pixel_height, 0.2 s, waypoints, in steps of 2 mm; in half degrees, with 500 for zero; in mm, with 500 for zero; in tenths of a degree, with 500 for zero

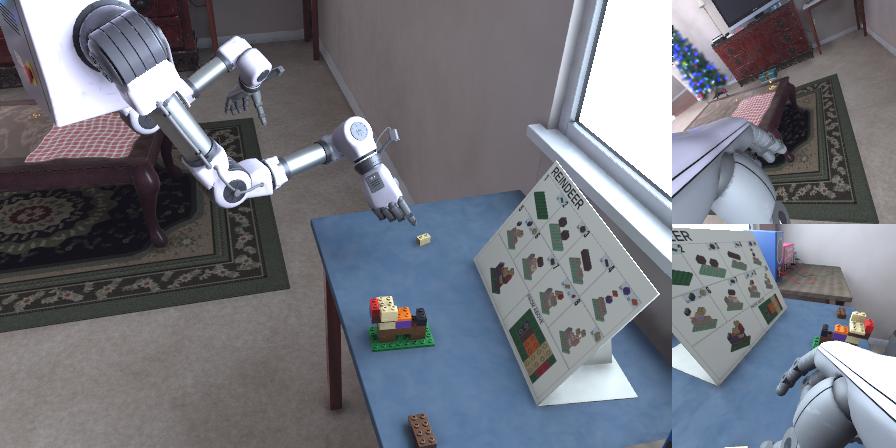R 151 812 1147, 49 86 15, 16 9 -98, 30, tips 15 15 124, 23 78 125, 5 43 74, -11 40 66, -27 38 60. L -264 799 1658, 10 99 8, 64 0 -77, 96, tips 15 12 123, 26 -105 124, 5 -106 125, -16 -106 122, -40 -102 103. Base. Camera 1664, -1 59 81, 100 2 0

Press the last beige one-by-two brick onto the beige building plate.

R407216420500497500499t500501500i500500500m500500500r500500500l500500500 L252114432 B500500500
